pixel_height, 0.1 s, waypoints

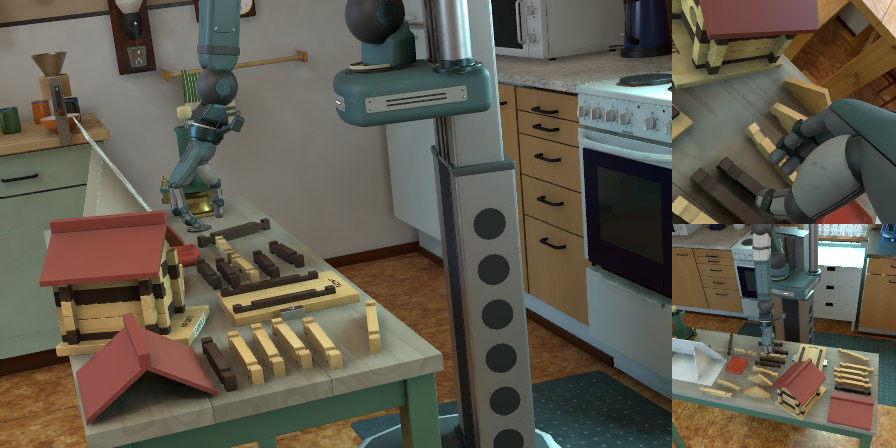R -284 420 1835, 25 97 5, -91 25 -34, 26, tips 15 26 124, 24 67 125, 6 67 125. Base. Camera 550, -3 24 97, 99 11 0

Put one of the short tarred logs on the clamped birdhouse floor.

R209236089500500500499t500499500i500500500m500500500
